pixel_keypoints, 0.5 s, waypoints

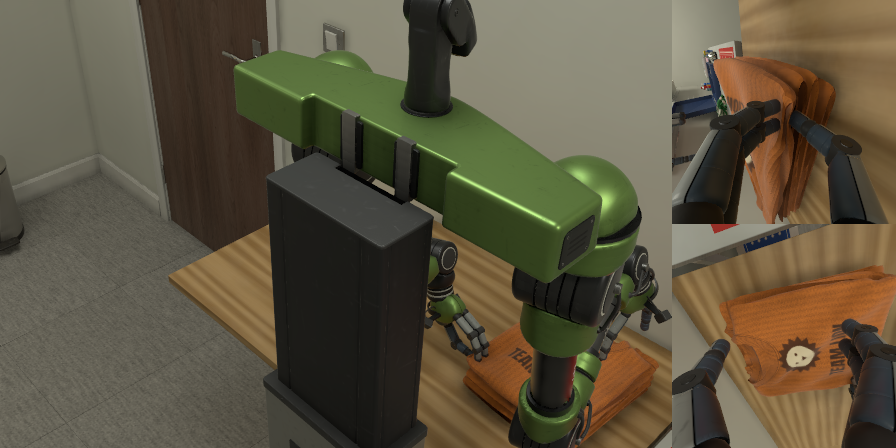R 576 228 1635, 0 81 58, -84 32 -45, 120, tips 0 -69 146, 12 68 147, -12 68 147. L 305 282 1770, 53 83 -18, -37 42 83, 6, tips 0 13 146, 12 -11 148, -12 -10 148. Base. Camera 2109, 0 -82 -58

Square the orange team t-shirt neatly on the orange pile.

R796599500805649499760686501t500500500i500500500m500500500 L607625498635696496639692499t500483493i500515494m500512494 B500500500
